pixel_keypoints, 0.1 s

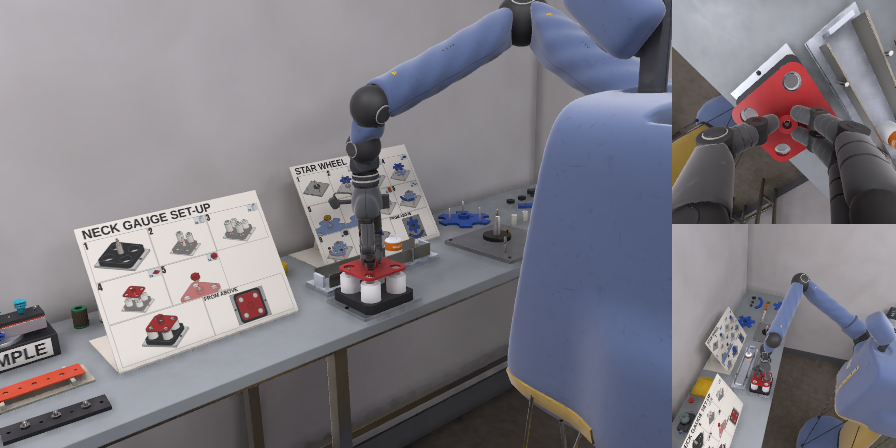R 80 81 1513, 8 94 32, 9 -32 94, 14, tips 0 -18 174, 15 18 176, -15 21 177. Base. Camera 629, -6 -96 -29

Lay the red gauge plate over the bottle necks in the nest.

R530480501533556506534552497t500521490i500488496m500478491 B500500500
